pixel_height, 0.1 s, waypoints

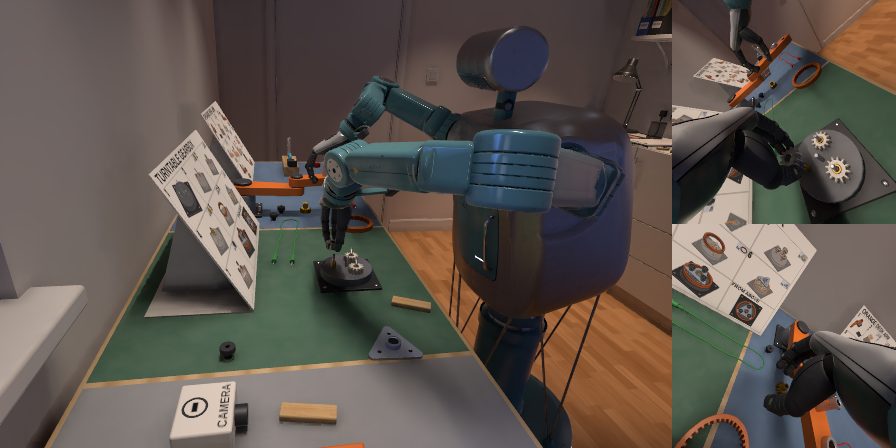R -17 307 1060, 0 100 0, -98 0 18, 42, tips 15 18 124, 24 75 125, 7 75 125. L 13 354 756, 0 100 0, 32 0 -95, 26, tips 16 -26 124, 24 -66 126, 7 -68 125. Base. Camera 440, 2 38 92, 100 -5 0

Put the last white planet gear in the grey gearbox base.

R324178133500500500501t500500500i500500500m500500500 L334250064500495500485t501490497i499504499m500506498 B500500500
